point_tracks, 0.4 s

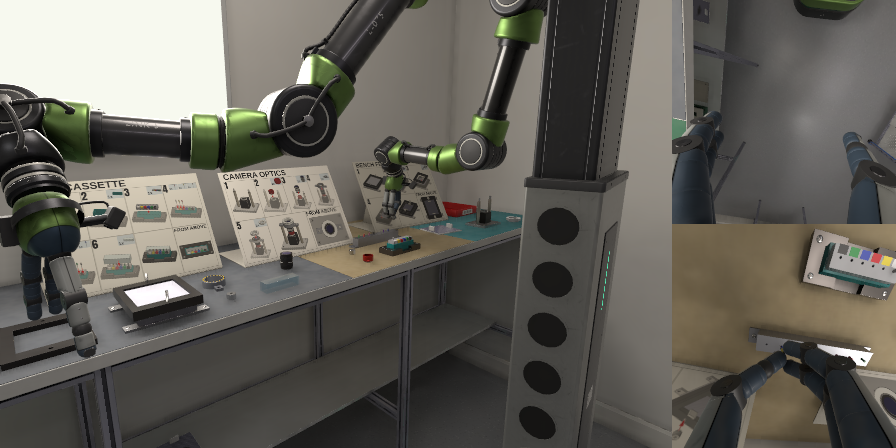R 200 -35 1475, -6 98 21, -56 14 -82, 0, tips 0 -6 145, 12 8 147, -12 5 146. L -320 115 483, 1 98 21, 75 13 -65, 126, tips 0 75 145, 12 -74 147, -12 -74 147. Base. Camera 379, -1 -98 -21
0: (394.1, 179.8, 1.449)
1: (392.3, 212.9, 1.483)
2: (389.8, 213.6, 1.466)
3: (0.000, -0.006, 0.145)
4: (0.012, 0.008, 0.147)
5: (-0.012, 0.005, 0.146)
10: (45.4, 221.5, 0.457)
11: (84.2, 341.5, 0.436)
12: (43.8, 305.2, 0.531)
13: (0.000, 0.075, 0.145)
14: (0.012, -0.074, 0.147)
15: (-0.012, -0.074, 0.147)
base: (0.000, 0.000, 0.000)

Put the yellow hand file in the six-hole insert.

0: (396.4, 180.4, 1.346)
1: (394.3, 216.0, 1.379)
2: (392.1, 216.8, 1.362)
3: (0.000, -0.003, 0.144)
4: (0.012, 0.005, 0.146)
10: (45.2, 221.6, 0.457)
11: (84.1, 341.7, 0.436)
12: (43.7, 305.3, 0.530)
